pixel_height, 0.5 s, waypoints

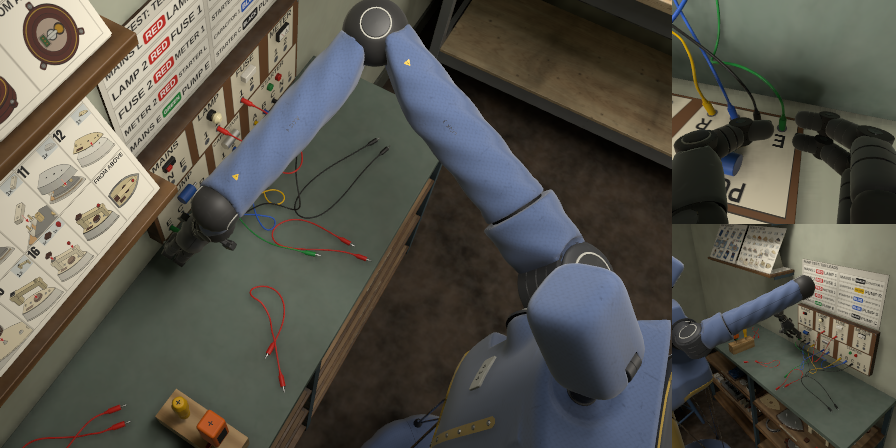R -250 1347 702, -37 86 35, -46 16 -87, 23, tips 0 -24 159, 15 22 160, -15 22 160. Base. Camera 1489, 6 87 48, 100 -7 0

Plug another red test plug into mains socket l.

R211260152505459479499t500499500i500500500m500499500 B500500500
